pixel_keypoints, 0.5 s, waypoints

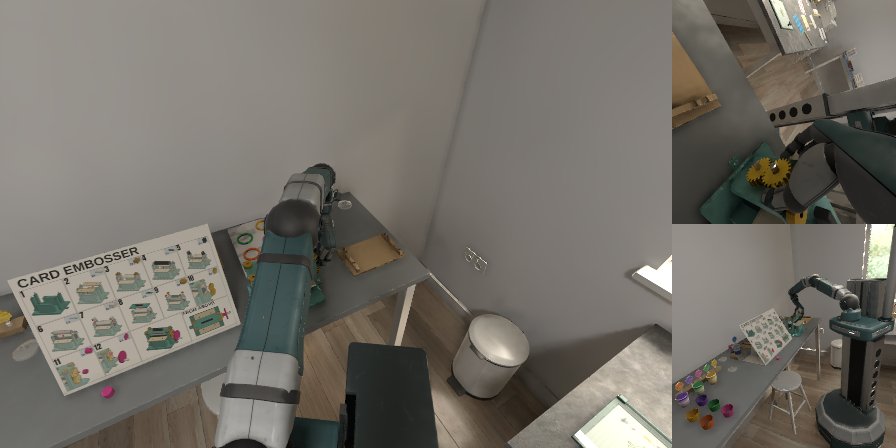R -60 95 936, -41 71 57, 46 70 -54, 29, tips 15 16 125, 15 77 125, 6 44 72. Base. Head -84 40. Camera 1643, 0 -77 -64

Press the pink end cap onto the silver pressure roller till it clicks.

R504502508484532509491551511t500500500i500500500m500499501 B500500500
